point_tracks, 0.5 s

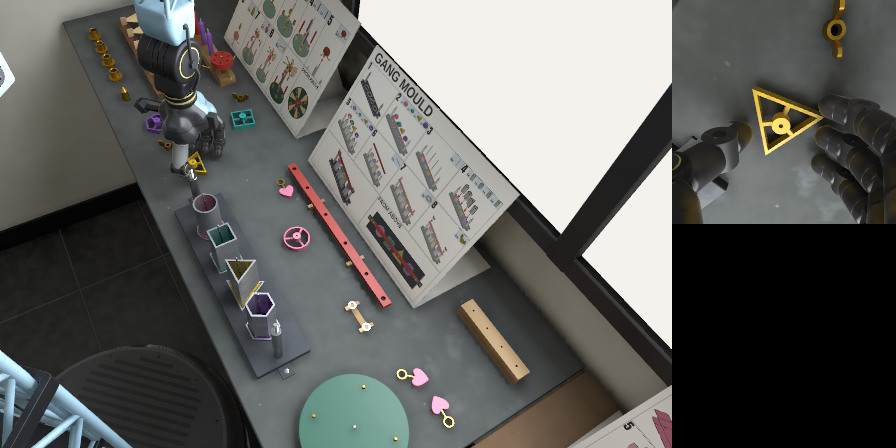R -303 -140 1150, -5 56 83, 25 -80 55, 56, tips 0 -41 176, 30 38 178, 0 38 178, -30 38 178. Camera 905, 6 -57 -82
0: (186.0, 119.1, 1.051)
1: (189.4, 171.6, 1.130)
2: (203.1, 146.2, 1.171)
3: (0.000, -0.041, 0.176)
4: (0.030, 0.038, 0.178)
5: (0.000, 0.038, 0.178)
6: (-0.030, 0.038, 0.178)

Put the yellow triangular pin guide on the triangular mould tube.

0: (186.3, 120.6, 1.054)
1: (190.4, 171.6, 1.135)
2: (202.8, 148.6, 1.173)
3: (0.000, -0.036, 0.176)
4: (0.030, 0.033, 0.178)
5: (0.000, 0.034, 0.178)
6: (-0.030, 0.033, 0.178)
